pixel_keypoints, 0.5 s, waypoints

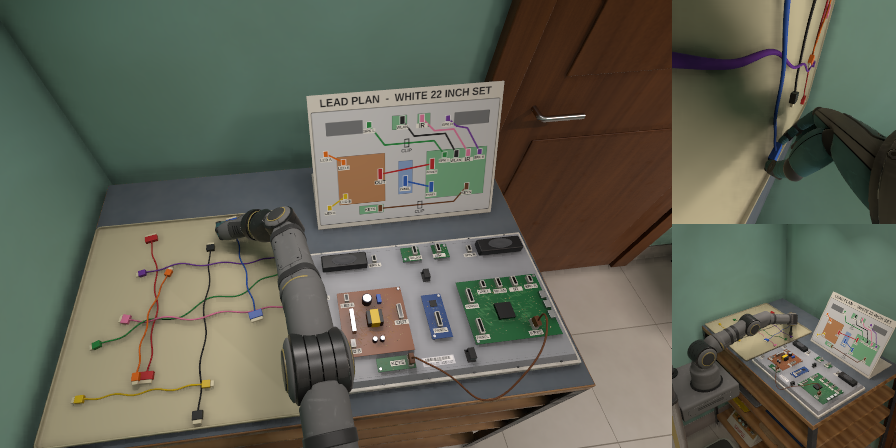R -244 -1 926, -25 -24 94, -95 25 -18, 16, tips 12 19 104, 13 59 106, 5 36 62. Base. Camera 1601, 0 -59 -81

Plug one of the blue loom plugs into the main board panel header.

R396518500400496498391500502t501508499i501490498m500500498 B500501500
